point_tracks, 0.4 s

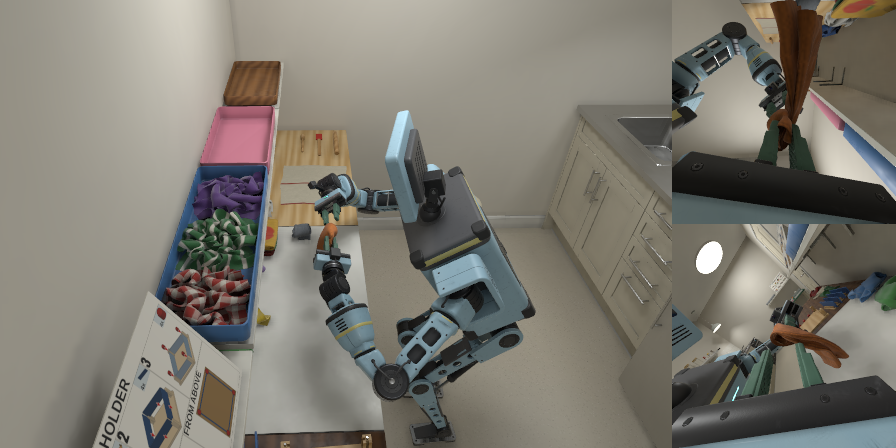R -16 -13 1694, 4 65 -76, -81 46 35, 32. L -19 56 1618, -7 -66 75, -96 -16 -24, 14. Base. Camera 1348, 2 -78 -62
0: (329.2, 197.9, 1.786)
1: (336.5, 215.5, 1.685)
2: (324.2, 222.6, 1.703)
10: (331.6, 266.3, 1.528)
11: (324.1, 239.1, 1.614)
12: (334.1, 240.7, 1.622)
base: (0.000, 0.000, 0.000)

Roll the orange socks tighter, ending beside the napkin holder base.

0: (329.0, 196.1, 1.786)
1: (335.6, 212.7, 1.682)
2: (324.8, 222.6, 1.710)
10: (331.9, 267.1, 1.531)
11: (325.2, 238.3, 1.612)
12: (333.6, 241.6, 1.625)
